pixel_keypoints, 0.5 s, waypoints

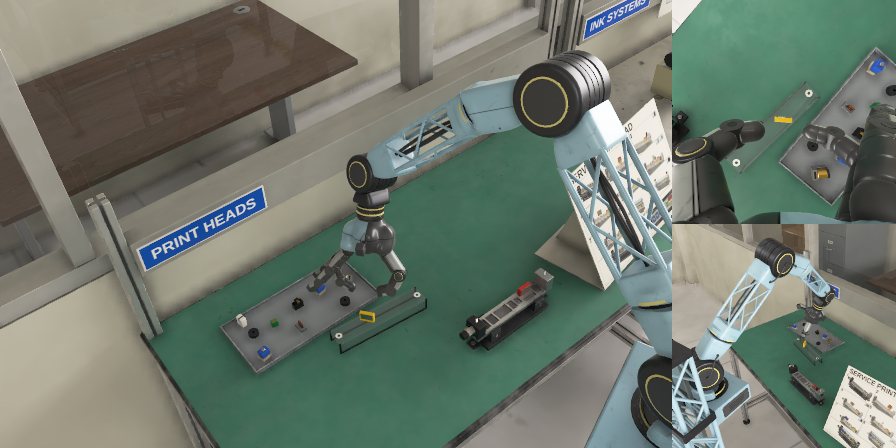R 66 150 1520, -3 94 35, -96 -13 26, 46, tips 0 -36 158, 30 116 164, 0 34 160, -30 122 159. Base. Camera 1279, -8 -73 -68

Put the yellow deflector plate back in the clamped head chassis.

R524544475544604501512597502t500500500i500504496m500500500r500503497 B500500500
